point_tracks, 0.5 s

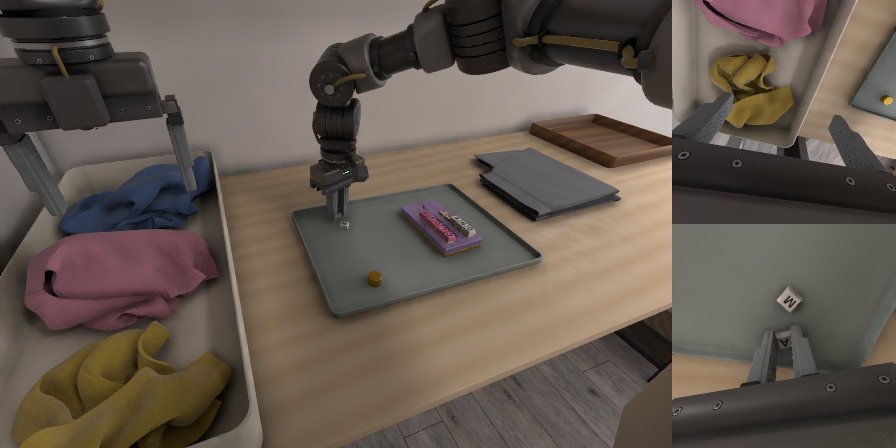R 3 -27 721, -1 81 59, -75 39 -53, 17. L -216 -36 335, -1 81 59, 91 -23 34, 110. Camera 423, 1 -81 -59
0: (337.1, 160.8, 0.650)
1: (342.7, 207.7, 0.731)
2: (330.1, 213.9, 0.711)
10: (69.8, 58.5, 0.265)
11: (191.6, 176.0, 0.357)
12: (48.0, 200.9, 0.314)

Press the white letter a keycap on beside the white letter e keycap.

0: (337.5, 157.7, 0.647)
1: (344.3, 204.0, 0.731)
2: (328.7, 212.4, 0.704)
10: (70.0, 58.6, 0.265)
11: (191.6, 175.9, 0.357)
12: (48.2, 200.9, 0.314)
